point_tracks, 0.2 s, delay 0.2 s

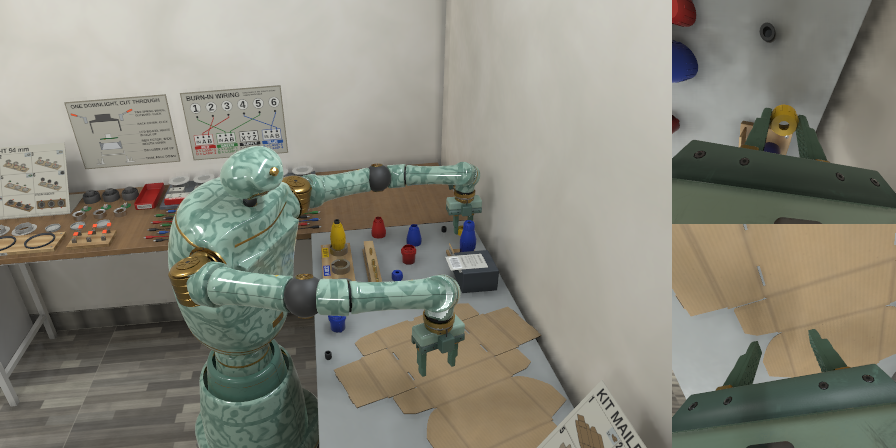R 236 329 1285, 6 87 49, 93 -23 28, 66. L 438 20 1906, 6 87 49, 100 -8 2, 34. Base. Camera 1045, -6 -87 -49
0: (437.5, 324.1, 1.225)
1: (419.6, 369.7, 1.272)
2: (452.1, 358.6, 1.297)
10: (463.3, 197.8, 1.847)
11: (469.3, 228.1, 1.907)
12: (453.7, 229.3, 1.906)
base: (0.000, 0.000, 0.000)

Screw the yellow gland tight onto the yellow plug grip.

0: (437.4, 324.1, 1.225)
1: (419.5, 369.7, 1.272)
2: (452.0, 358.5, 1.297)
10: (464.3, 182.8, 1.819)
11: (468.8, 214.1, 1.878)
12: (455.8, 215.1, 1.878)
